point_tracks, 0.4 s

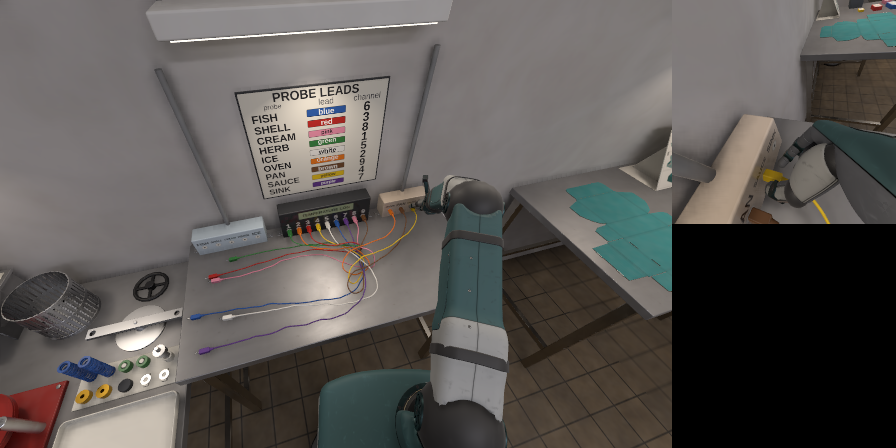R 322 -69 1074, -47 3 88, 88 11 47, 13, tips 15 27 125, 15 67 126, 6 44 71. Base. Head 0 48. Camera 1661, 0 -67 -74
0: (438.9, 203.0, 0.969)
1: (411.7, 205.3, 1.067)
2: (417.7, 206.5, 1.082)
3: (0.015, 0.027, 0.125)
4: (0.015, 0.067, 0.126)
5: (0.006, 0.044, 0.071)
base: (0.000, 0.000, 0.000)
head: (-0.009, 0.839)

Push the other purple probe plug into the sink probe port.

0: (448.5, 201.0, 0.891)
1: (418.5, 203.5, 0.990)
2: (425.1, 204.5, 1.005)
4: (0.014, 0.066, 0.126)
5: (0.006, 0.044, 0.074)
head: (-0.009, 0.837)
